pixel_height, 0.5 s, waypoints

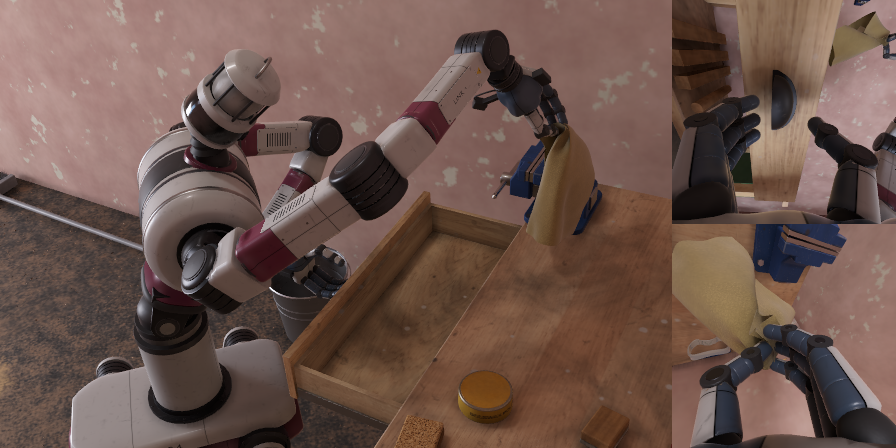R 332 785 1354, 60 76 24, 11 -37 92, 1, tips 0 -23 142, 23 -12 140, 0 -4 144, -23 -12 140. L -108 1191 1436, 86 1 -52, 0 -100 -1, 55, tips 0 37 145, 23 -36 146, 0 -35 146, -23 -36 147. Camera 1240, -6 59 81, 100 10 0

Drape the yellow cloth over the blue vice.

R565076490512485464499t500519492i500497498m500488494r500496497 L339274050500500500501t500500500i500500500m500500500r500500499
